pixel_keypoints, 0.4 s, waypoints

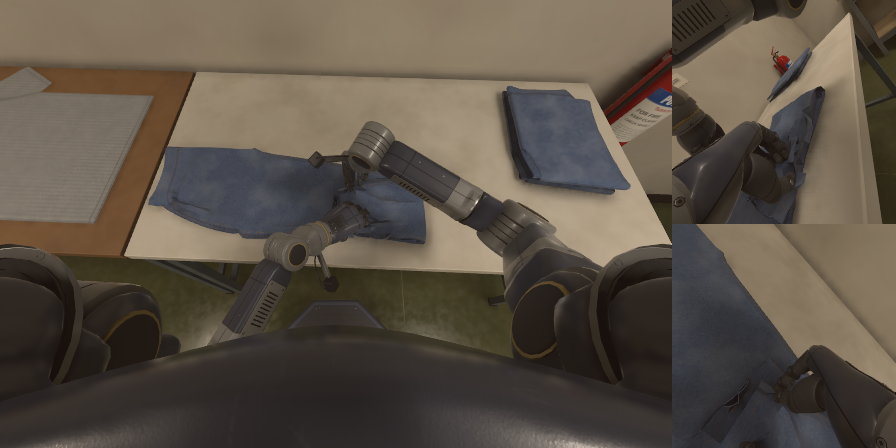R 38 -108 693, 3 58 81, -15 -80 58, 0, tips 14 39 126, 22 48 125, 8 53 126, -13 47 122, -28 49 109. L 49 8 670, 22 4 98, -80 57 16, 20, tips 15 -30 123, 21 -65 125, 4 -65 125, -12 -60 121, -28 -63 109. Base. Head 0 66. Camera 1458, 0 -41 -91

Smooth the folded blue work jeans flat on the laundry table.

R513374517513434508511427509t506543477i497480490m497486493r500500500l500501500 L509501503510510504525495502t501503501i500500500m500500500r500500500l500499500 B500500500
